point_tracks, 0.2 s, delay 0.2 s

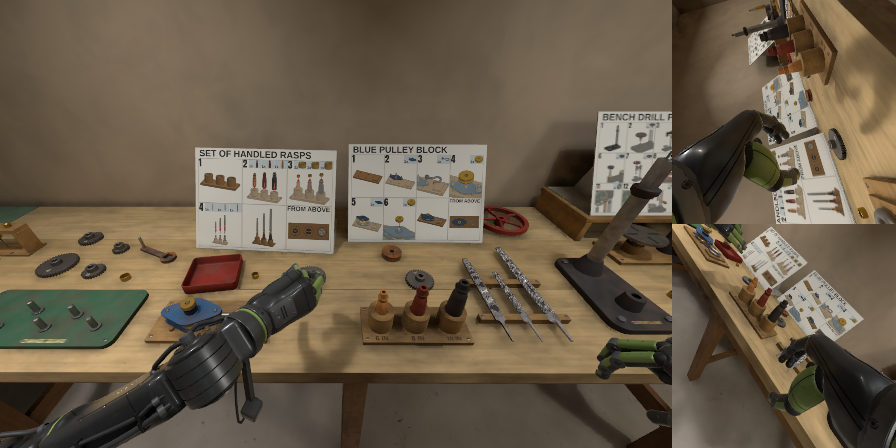R 416 235 366, -13 68 73, -50 -68 54, 48, tips 15 16 124, 24 78 125, 6 79 125, -10 41 65, -21 39 60. L -83 118 512, -17 -18 97, -95 28 -11, 48, tips 15 -15 124, 23 -79 125, 6 -78 125, -10 -40 66, -21 -39 59. Base. Camera 518, 0 -82 -57
0: (739.5, 367.5, 0.279)
1: (660.5, 417.2, 0.347)
2: (606.5, 367.4, 0.384)
3: (0.015, 0.016, 0.124)
4: (0.024, 0.078, 0.125)
5: (0.006, 0.079, 0.125)
6: (-0.010, 0.041, 0.065)
7: (-0.021, 0.039, 0.060)
10: (293.6, 315.6, 0.396)
11: (275.6, 288.8, 0.508)
12: (309.5, 278.3, 0.516)
13: (0.015, -0.015, 0.124)
14: (0.023, -0.079, 0.125)
15: (0.006, -0.078, 0.125)
16: (-0.010, -0.040, 0.066)
17: (-0.021, -0.039, 0.059)
base: (0.000, 0.000, 0.000)

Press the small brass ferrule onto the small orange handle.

0: (739.5, 367.4, 0.279)
1: (660.9, 417.4, 0.347)
2: (606.6, 367.4, 0.384)
7: (-0.021, 0.039, 0.059)
10: (276.1, 280.7, 0.427)
11: (261.2, 281.3, 0.536)
12: (291.7, 266.6, 0.552)
13: (0.015, -0.016, 0.124)
